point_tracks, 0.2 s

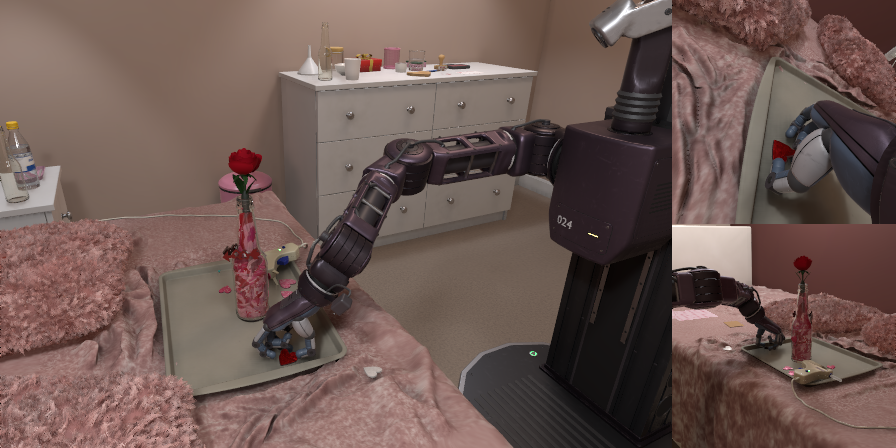R -78 213 754, 3 94 33, -100 2 1, 18, tips 14 19 90, 14 62 91, 6 37 63, -9 37 94, -18 33 50. Camera 514, 1 -91 -42
0: (281.0, 289.8, 0.715)
1: (297.9, 357.7, 0.754)
2: (273.8, 358.1, 0.754)
3: (0.014, 0.019, 0.090)
4: (0.014, 0.062, 0.091)
5: (0.006, 0.037, 0.063)
6: (-0.009, 0.037, 0.094)
7: (-0.018, 0.033, 0.050)

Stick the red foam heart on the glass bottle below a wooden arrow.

0: (280.9, 290.0, 0.715)
1: (297.9, 357.9, 0.754)
2: (273.8, 358.4, 0.754)
3: (0.013, 0.019, 0.090)
5: (0.006, 0.037, 0.062)
6: (-0.009, 0.037, 0.093)
7: (-0.018, 0.032, 0.049)
